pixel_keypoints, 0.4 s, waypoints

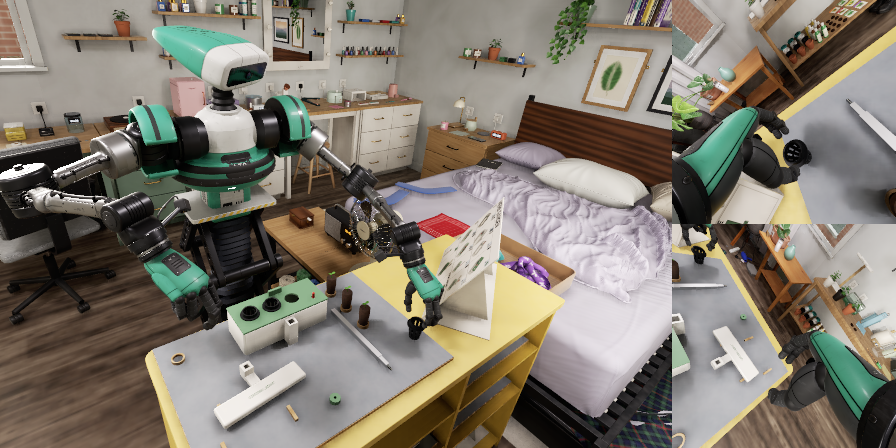R -262 169 719, -7 87 48, 91 25 -33, 49, tips 15 15 124, 24 78 125, 7 78 125, -10 40 66, -21 39 60. L 219 243 1026, -6 87 48, -58 -42 70, 51, tips 15 -14 124, 23 -80 125, 7 -80 125, -10 -40 66, -21 -39 60. Base. Camera 1583, 6 -88 -48

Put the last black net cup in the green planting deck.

R353553501345623502376643500t500500500m500501500r500499500l500500500 L588582503570624505591649500t500500500i500500500m500500500r500500500l500500500 B500500500
